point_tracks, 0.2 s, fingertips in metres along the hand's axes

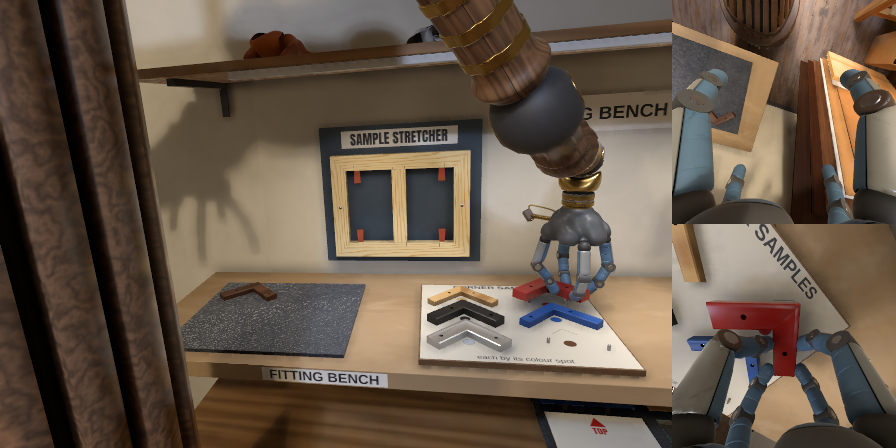R 509 137 962, 6 97 25, 98 -1 -19, 46, tips 0 -32 178, 34 2 179, 2 33 178, -33 -1 178. L -520 -78 914, 6 97 25, -59 24 -77, 195, tips 0 110 179, 110 0 179, 0 -110 179, -110 0 179. Base. Camera 465, -7 -97 -25
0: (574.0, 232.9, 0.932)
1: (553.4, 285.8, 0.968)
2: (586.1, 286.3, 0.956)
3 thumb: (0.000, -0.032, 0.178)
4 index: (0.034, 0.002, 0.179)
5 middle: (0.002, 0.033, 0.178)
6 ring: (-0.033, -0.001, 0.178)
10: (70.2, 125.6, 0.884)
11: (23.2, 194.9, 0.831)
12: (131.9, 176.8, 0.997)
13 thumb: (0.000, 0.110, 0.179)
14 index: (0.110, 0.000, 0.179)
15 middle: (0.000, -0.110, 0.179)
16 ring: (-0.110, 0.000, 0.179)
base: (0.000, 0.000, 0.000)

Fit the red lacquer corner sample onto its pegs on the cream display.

0: (574.3, 233.4, 0.932)
1: (557.7, 286.4, 0.967)
2: (582.9, 286.7, 0.957)
3 thumb: (0.001, -0.024, 0.176)
4 index: (0.022, -0.007, 0.174)
5 middle: (-0.005, 0.024, 0.174)
6 ring: (-0.024, 0.006, 0.174)
10: (69.9, 125.7, 0.884)
11: (23.0, 195.0, 0.831)
12: (131.8, 176.9, 0.997)
